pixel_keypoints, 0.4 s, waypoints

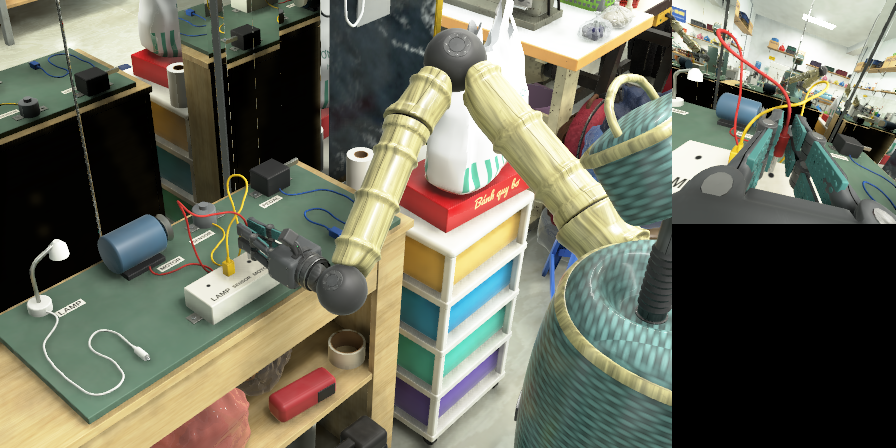R -157 21 1581, -73 -39 57, 69 -42 59, 14. Base. Camera 1059, 1 -82 -58

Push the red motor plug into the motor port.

R460556501411518504418512499 B499500500
